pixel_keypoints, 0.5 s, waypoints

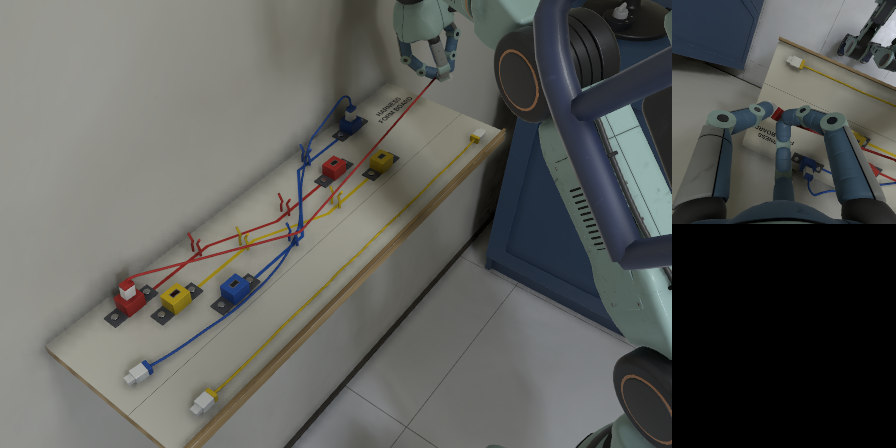R 167 -245 1128, 33 64 69, -67 68 -31, 8, tips 0 -23 147, 7 2 140, -6 2 141. Base. Camera 728, 0 -71 -70

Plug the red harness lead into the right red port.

R613187451637275456624294454t500500500i484493488m515493488 B500500500
